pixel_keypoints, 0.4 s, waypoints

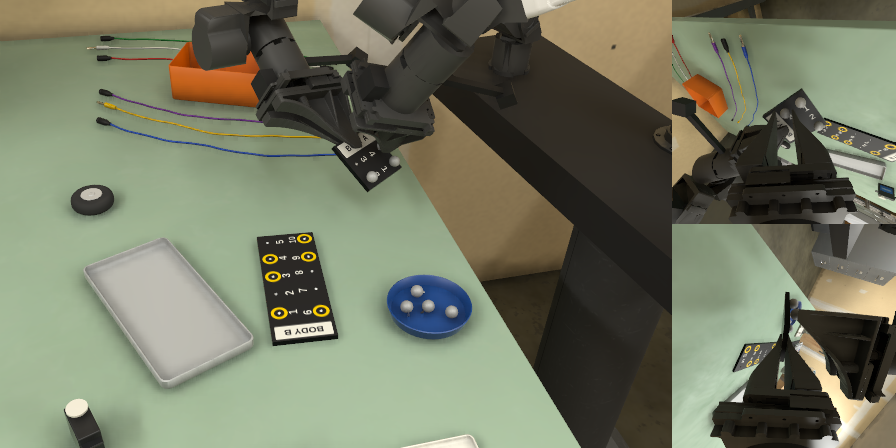R 21 -103 910, 44 86 -25, 46 -45 -76, 5. L 65 -106 907, -47 44 76, 21 90 -39, 21. Camera 563, 3 -80 -60

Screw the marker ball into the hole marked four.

R474263501512383498520370503 L604293506560391516539363495
